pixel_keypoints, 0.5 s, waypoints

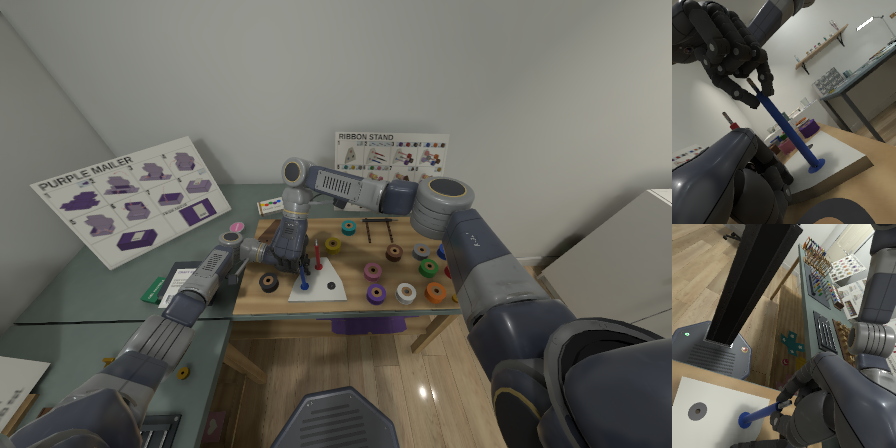R -96 108 588, 0 68 74, -28 71 -65, 1, tips 15 35 124, 16 58 125, 6 43 74, -10 40 66, -22 39 59. L -94 151 699, 65 57 51, -75 38 54, 0, tips 21 -44 80, 16 -52 126, 6 -44 75, -10 -40 66, -23 -38 59. Base. Camera 643, 0 -68 -73

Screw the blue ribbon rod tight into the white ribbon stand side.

R457516504465558496461560511t502516494i502484494m500500495r500500494l501501495 L441545511468575511472572511t500500500i501510497m500500500r500500500l500500500 B500500500
